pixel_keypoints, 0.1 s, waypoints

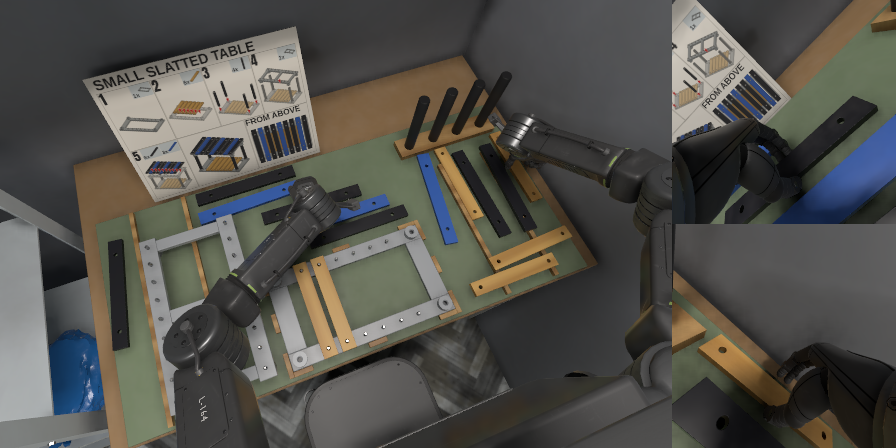R 449 -152 951, -2 39 92, 93 -32 15, 38, tips 13 14 105, 20 64 106, 5 64 106, -8 33 55, -18 32 50. L -56 -50 904, -2 38 92, 31 88 -36, 26, tips 13 -20 104, 20 -58 105, 6 -58 105, -8 -34 54, -18 -33 49. Base. Camera 847, 2 -38 -92

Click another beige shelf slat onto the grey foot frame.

R705363501672411501690402500t500500500i501500500m500500500r500500500l500500500 L473429500477475503474458497t501479494i499510498m499508497r500500499l501500499 B500500500
